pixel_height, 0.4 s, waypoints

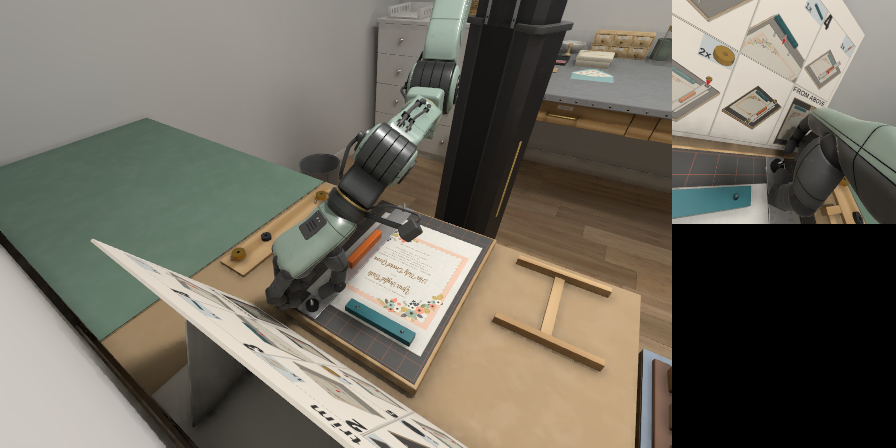R -60 436 353, -7 100 0, -91 -6 -40, 16, tips 23 32 128, 23 81 130, 8 53 89, -13 48 79. Base. Camera 476, -2 62 78, 100 4 0

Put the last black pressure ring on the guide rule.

R301273086500500500501t499499500i500501500m500500500r500500500 B500500500
